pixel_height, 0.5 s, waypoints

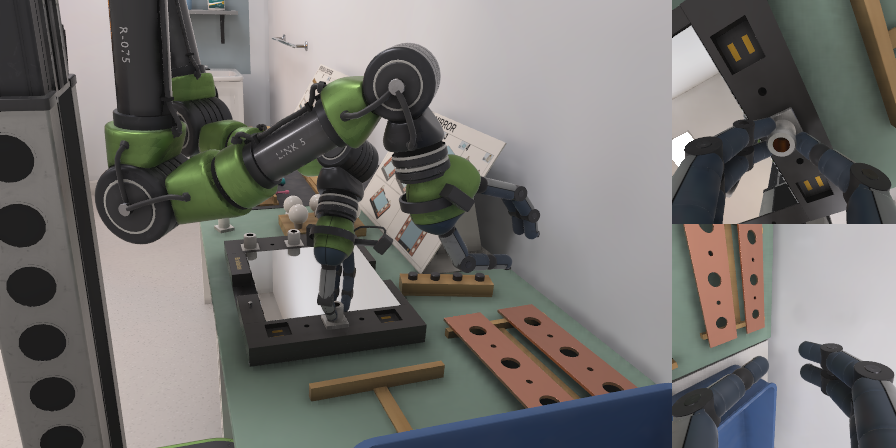R 214 260 606, 80 57 16, 51 -80 30, 27, tips 0 -23 145, 12 22 147, -12 22 146. L 10 440 760, 3 100 2, -28 3 -96, 16, tips 0 17 145, 12 -16 147, -12 -16 147. Base. Camera 505, 1 37 93, 100 -3 0

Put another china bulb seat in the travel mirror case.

R510242245500500500499t500500500i500500500m500500500 L334306064500500501486t500487496i500515494m500513495 B500500500
